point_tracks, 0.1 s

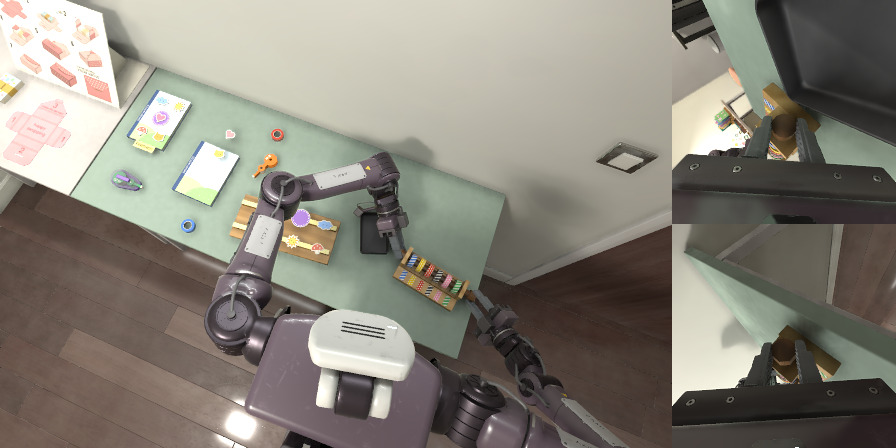R 387 208 1099, -30 -59 75, -39 79 47, 26. L 186 80 1141, 30 91 28, 39 -39 83, 28. Base. Camera 1151, 1 -32 -95
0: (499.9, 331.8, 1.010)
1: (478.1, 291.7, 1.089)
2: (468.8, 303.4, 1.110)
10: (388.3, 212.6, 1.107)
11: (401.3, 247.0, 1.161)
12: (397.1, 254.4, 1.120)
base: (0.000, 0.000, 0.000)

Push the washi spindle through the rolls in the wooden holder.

0: (498.3, 330.7, 1.010)
1: (475.7, 291.8, 1.091)
2: (468.1, 301.4, 1.109)
10: (388.3, 212.7, 1.107)
11: (401.0, 247.7, 1.157)
12: (397.5, 253.8, 1.124)
